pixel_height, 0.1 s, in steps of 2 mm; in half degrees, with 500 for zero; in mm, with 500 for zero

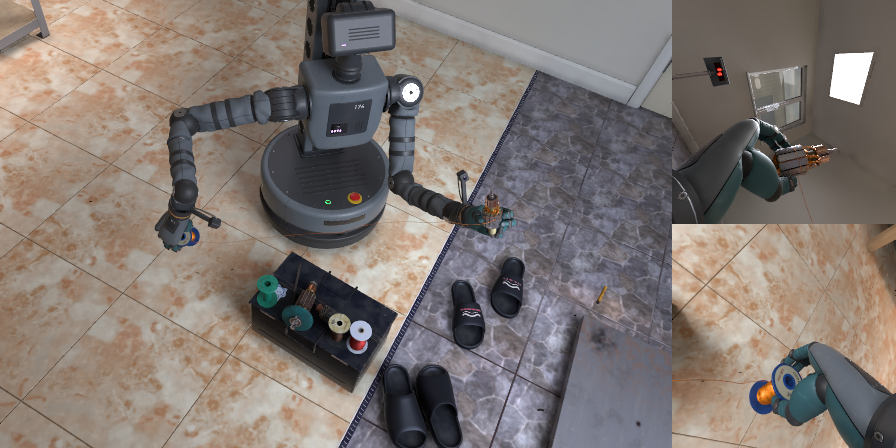R -285 1318 968, 8 85 52, -55 47 -69, 27, tips 14 25 123, 24 70 125, 5 64 125, -10 43 55, -22 42 50. L 473 983 829, -36 -62 -70, -93 28 23, 34, tips 12 -20 124, 23 -70 125, 6 -69 125, -10 -43 56, -22 -42 51. Camera 1595, 9 78 62, 99 -11 0

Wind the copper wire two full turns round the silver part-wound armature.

R182234145495485497485t501524493i498485496m501490496r500500500l500500500 L493217308500500500485t506463487i498517495m500515493r500501500l501501501
